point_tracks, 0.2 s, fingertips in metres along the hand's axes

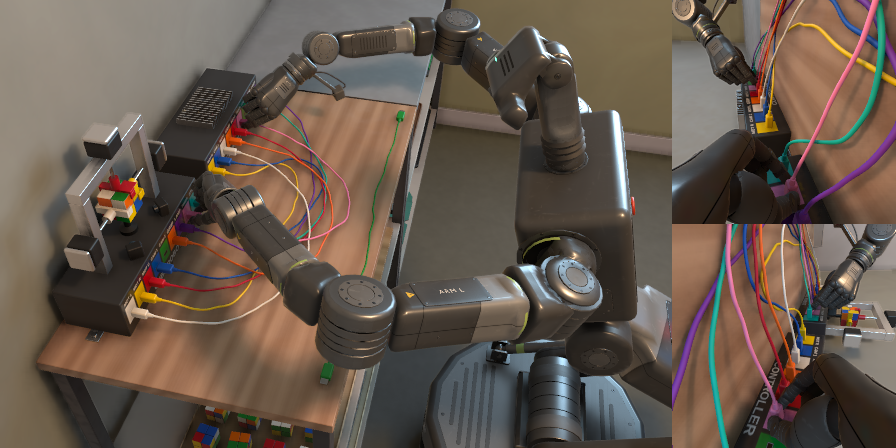R -192 -227 1488, -75 35 57, -22 67 -71, 2, tips 18 36 124, 16 60 126, 7 45 63, -10 43 56, -22 42 51. L -261 -18 1276, -73 33 59, -23 70 -68, 2, tips 17 -36 124, 16 -61 126, 7 -45 63, -10 -43 56, -22 -42 51. Base. Camera 930, 0 -71 -70
0: (285.7, 94.4, 1.420)
1: (248.7, 116.7, 1.496)
2: (245.6, 122.3, 1.481)
3 thumb: (0.018, 0.036, 0.124)
4 index: (0.016, 0.060, 0.126)
5 middle: (0.007, 0.045, 0.063)
6 ring: (-0.010, 0.043, 0.056)
7 little: (-0.022, 0.042, 0.051)
10: (237.1, 190.3, 1.205)
11: (193.7, 217.4, 1.269)
12: (198.0, 209.5, 1.284)
13 thumb: (0.017, -0.036, 0.124)
14 index: (0.016, -0.061, 0.126)
15 middle: (0.007, -0.045, 0.063)
16 ring: (-0.010, -0.043, 0.056)
17 little: (-0.022, -0.042, 0.051)
base: (0.000, 0.000, 0.000)

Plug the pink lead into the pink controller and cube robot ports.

0: (285.5, 94.3, 1.417)
1: (248.7, 116.3, 1.494)
2: (245.5, 121.7, 1.479)
3 thumb: (0.017, 0.036, 0.123)
4 index: (0.016, 0.058, 0.125)
7 little: (-0.021, 0.042, 0.050)
10: (238.1, 188.1, 1.205)
11: (194.4, 216.4, 1.268)
12: (198.2, 208.6, 1.282)
13 thumb: (0.017, -0.036, 0.123)
14 index: (0.017, -0.059, 0.125)
